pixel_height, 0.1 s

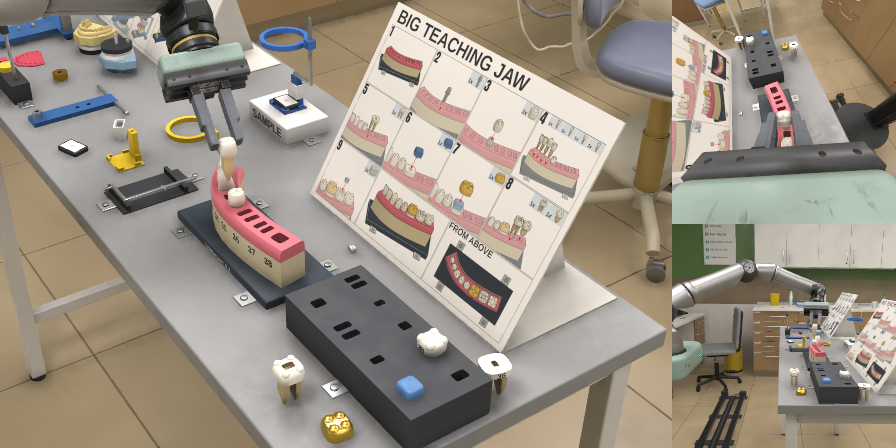R -147 652 1162, 32 60 -73, -92 0 -40, 21. Camera 809, 0 56 83, 100 0 0

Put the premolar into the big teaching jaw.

R224148139500500500489
